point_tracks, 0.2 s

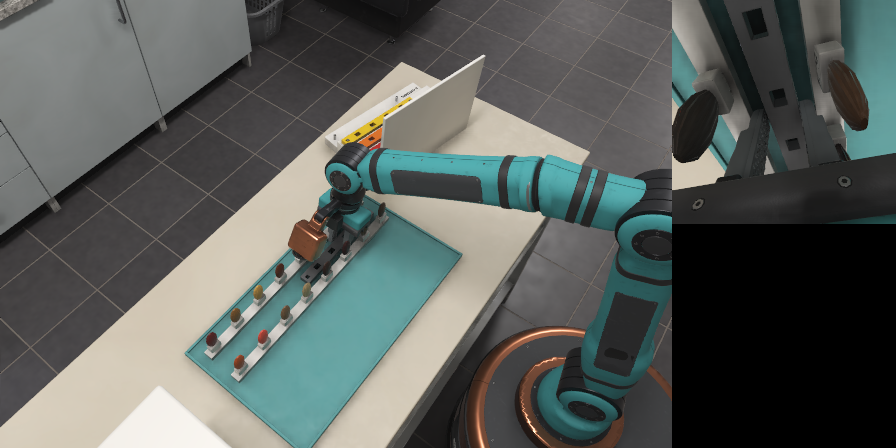R 8 38 1294, -10 67 74, 78 51 -36, 29. Base. Camera 1096, 0 -58 -81
0: (344.3, 203.4, 1.205)
1: (330.3, 234.2, 1.302)
2: (347.0, 245.2, 1.285)
base: (0.000, 0.000, 0.000)

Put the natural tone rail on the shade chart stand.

0: (344.1, 203.2, 1.205)
1: (332.1, 235.4, 1.300)
2: (344.9, 243.8, 1.287)
